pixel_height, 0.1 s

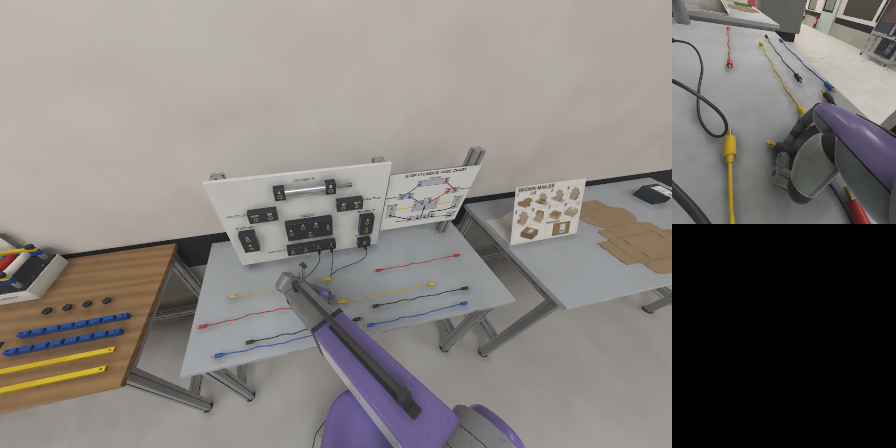R -44 924 502, 18 89 41, 91 1 -42, 0, tips 18 36 103, 19 58 103, 6 33 79, -9 30 72, -16 31 62. Base. Camera 920, 0 70 72, 100 0 0

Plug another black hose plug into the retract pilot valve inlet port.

R325293000500500500500t501513493i503487492m501499496r500499496l500500497
